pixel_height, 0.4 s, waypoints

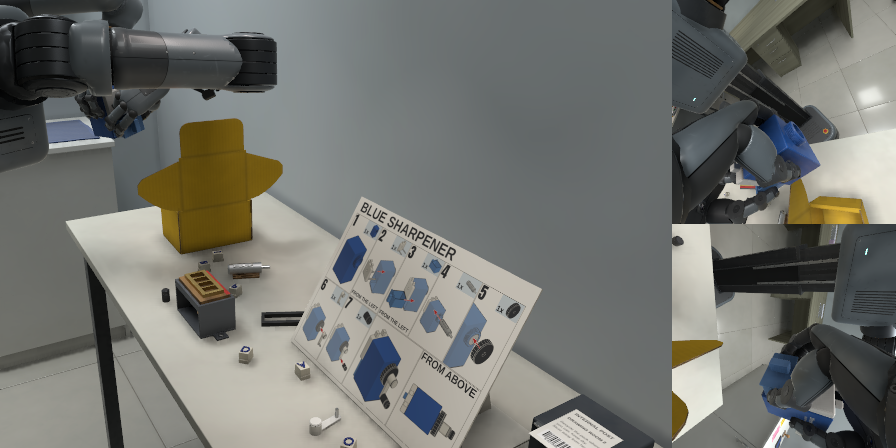R -444 335 1382, -55 68 49, -52 18 -84, 45, tips 17 14 123, 26 75 124, 6 75 124, -14 43 56. L -504 306 1420, 15 98 10, 55 -17 82, 51, tips 17 -15 124, 27 -82 125, 6 -82 125, -16 -83 121. Base. Camera 661, 1 37 93, 100 -3 0

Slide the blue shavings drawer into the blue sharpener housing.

R126123325500500500505t500497500i500503500m500503500r500500500 L103105355500500500486t507445475i498534491m500520495r496508499 B500500500
